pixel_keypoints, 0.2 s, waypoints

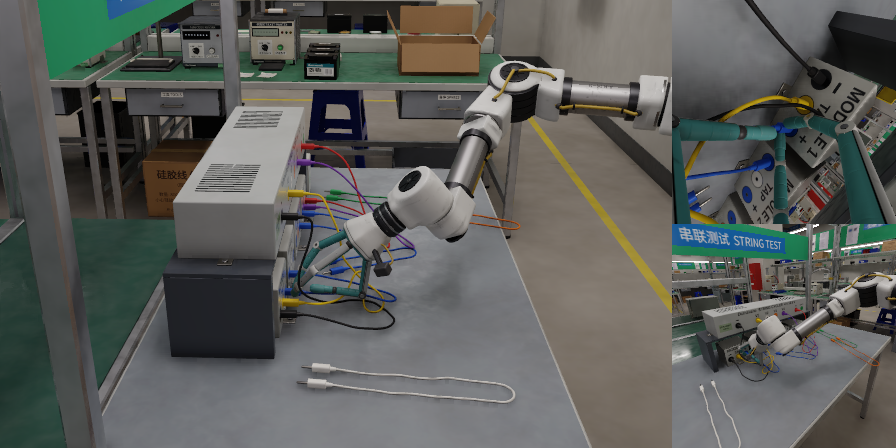R -73 119 1337, -76 58 30, -65 -71 -28, 11, tips 0 -16 168, 10 0 196, -9 -2 197. Base. Camera 1460, 0 -92 -40

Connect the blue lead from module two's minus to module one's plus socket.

R510541500467608501454587500t500500500i510506499m491506499 B500500500
